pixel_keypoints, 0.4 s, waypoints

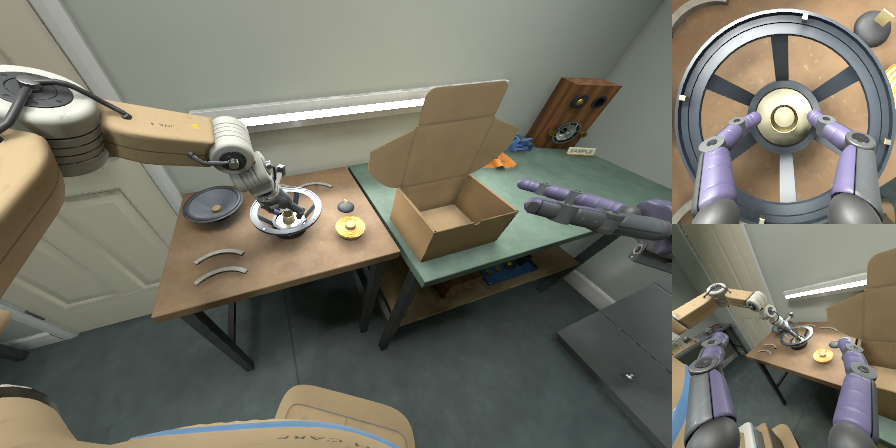R 241 -36 271, -80 -37 47, 58 -28 77, 126, tips 0 -74 146, 0 74 147. L -147 -30 673, 11 32 94, 97 17 -17, 54, tips 0 35 146, 0 -35 146. Base. Head 12 45. Camera 523, 0 -70 -71

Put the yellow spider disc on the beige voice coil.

R846512498704474499691441499 L446426416483467416440454441t500529500i500471500 B500500500
